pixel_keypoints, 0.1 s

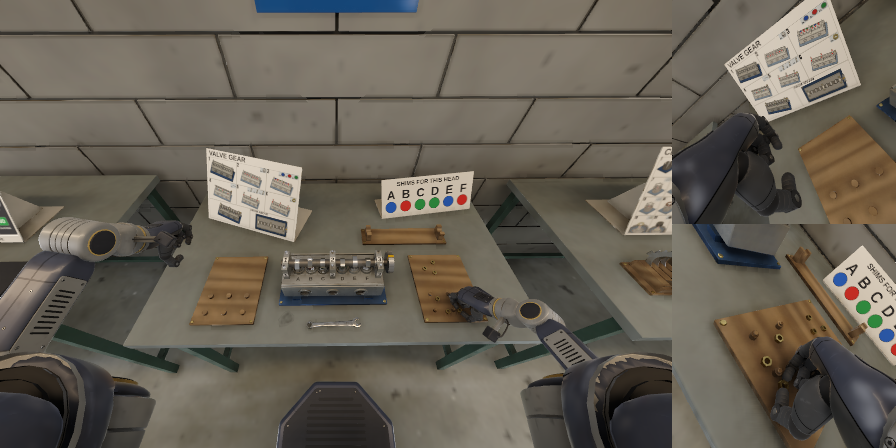R 401 284 732, 0 66 75, -47 -66 58, 3, tips 18 33 106, 19 58 107, 6 43 73, -10 40 65, -21 39 58. L -402 75 598, 0 66 75, 1 75 -66, 20, tips 17 -22 106, 17 -72 108, 6 -43 74, -10 -40 66, -22 -39 60. Base. Head 0 49. Camera 743, 0 -66 -75

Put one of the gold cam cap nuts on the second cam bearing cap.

R638605501623630505619625497t501504498i501495498m500500497r500500497l501501497 L323496500346552496354529504t500500500i500499500m500500500r500500500l500500500 B500500500
